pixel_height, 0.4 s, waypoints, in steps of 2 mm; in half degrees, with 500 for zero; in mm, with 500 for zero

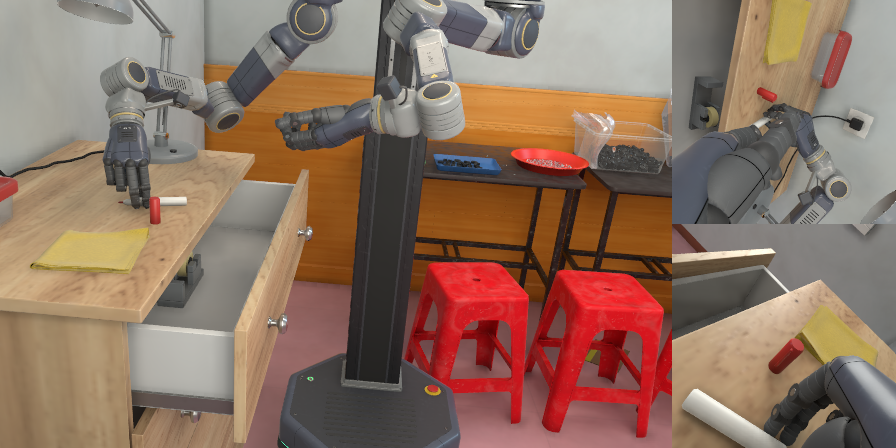R -334 405 1106, 6 100 -4, 24 -5 -97, 17, tips 15 23 124, 23 54 126, 6 56 125, -10 40 66, -21 39 60. L -51 184 1027, -72 -36 59, 56 -81 18, 0, tips 65 -96 80, 23 -80 105, 5 -84 111, -13 -78 106, -32 -69 91. Camera 1371, 2 36 93, 100 -6 0

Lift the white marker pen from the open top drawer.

R141200481500500500483t500506500i500495499m500497499r500500499l500500500 L296096593t500500500i500500500m500500500r500500500l500500500
